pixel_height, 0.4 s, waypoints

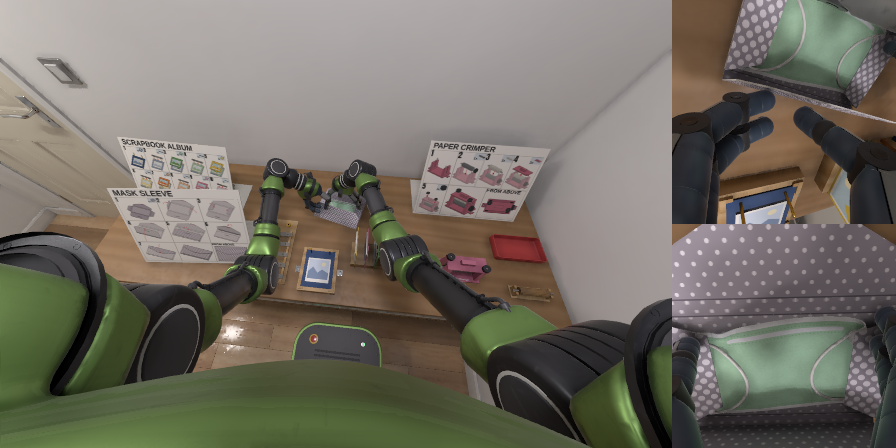R 33 804 576, 4 100 8, 96 -2 -29, 126, tips 0 -75 146, 12 74 147, -12 74 147. L -57 749 507, 35 93 -6, 93 -36 -2, 14, tips 0 16 145, 12 -15 146, -12 -15 147. Base. Head 6 60. Camera 826, 0 87 50, 100 0 0

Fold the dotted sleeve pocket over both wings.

R342201019500500501500t500500500i500500500m500498501 L321207075500500500501t500500500i500500500m500500500 B500500500
